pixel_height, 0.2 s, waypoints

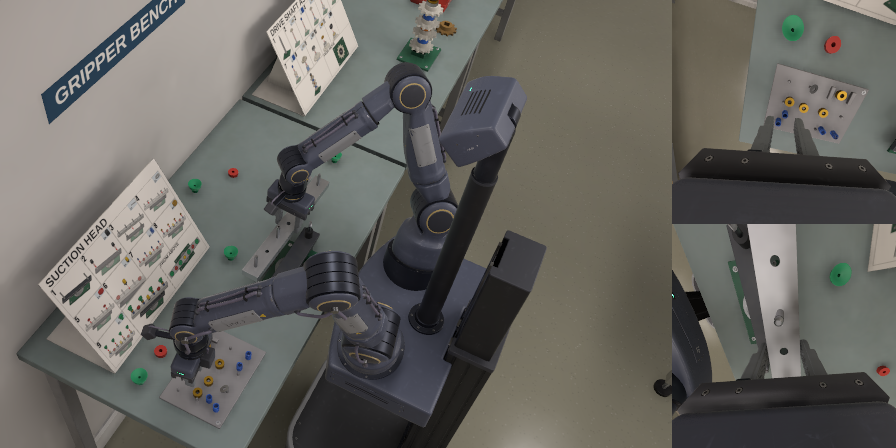R 45 1441 1154, 0 100 1, -89 -1 46, 44. L -141 1438 718, 0 100 0, 26 0 96, 29. Base. Camera 1571, 9 77 63, 99 -12 0

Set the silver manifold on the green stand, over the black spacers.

R292242130500495500490 L193373132 B501500500
